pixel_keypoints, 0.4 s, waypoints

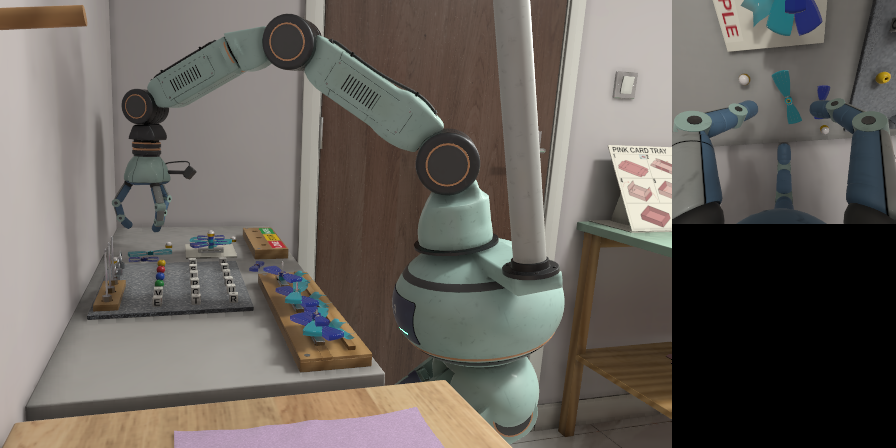R -413 -1 1200, -4 98 19, -32 16 -93, 65, tips 0 -41 143, 35 21 143, -35 20 143. Base. Camera 314, 4 -98 -19

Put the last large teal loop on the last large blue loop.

R307437514321510517295522512t500500500i500500500m500500500 B500500500
